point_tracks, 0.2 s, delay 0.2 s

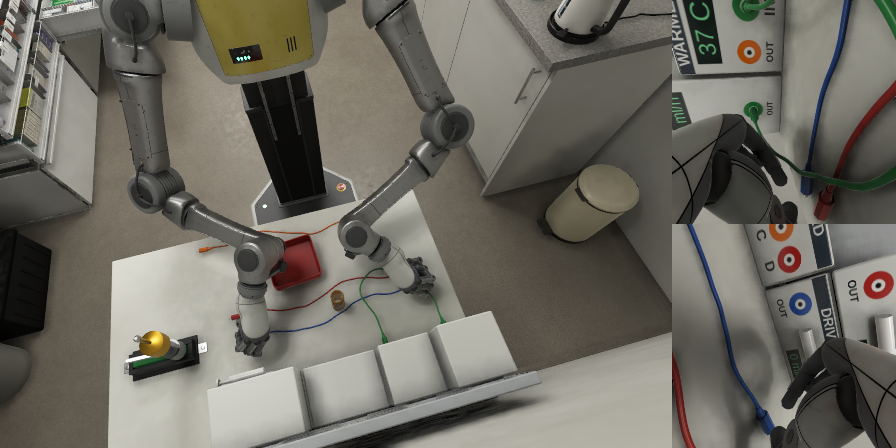R -221 282 883, -50 62 61, 40 79 -47, 9, tips 17 33 122, 18 70 123, 6 46 80, -11 44 71. L 233 130 931, 81 5 58, -30 -83 48, 8, tips 17 -33 122, 18 -68 124, 7 -47 80, -11 -43 71. Base. Camera 1811, -5 -44 -90
0: (262.2, 317.1, 0.810)
1: (241.8, 334.3, 0.890)
2: (245.2, 345.7, 0.876)
3: (0.017, 0.033, 0.122)
4: (0.018, 0.070, 0.123)
5: (0.006, 0.046, 0.080)
6: (-0.011, 0.044, 0.071)
10: (392.6, 275.8, 0.861)
11: (424.1, 269.2, 0.938)
12: (428.8, 279.1, 0.924)
13: (0.017, -0.033, 0.122)
14: (0.018, -0.068, 0.124)
15: (0.007, -0.047, 0.080)
16: (-0.011, -0.043, 0.071)
base: (0.000, 0.000, 0.000)

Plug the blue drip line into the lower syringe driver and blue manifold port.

0: (264.1, 319.0, 0.827)
1: (243.9, 335.4, 0.908)
2: (247.2, 346.6, 0.894)
3: (0.016, 0.032, 0.122)
4: (0.018, 0.069, 0.123)
5: (0.006, 0.047, 0.080)
10: (390.6, 279.3, 0.878)
11: (421.8, 272.5, 0.955)
12: (426.3, 282.4, 0.941)
15: (0.006, -0.047, 0.080)
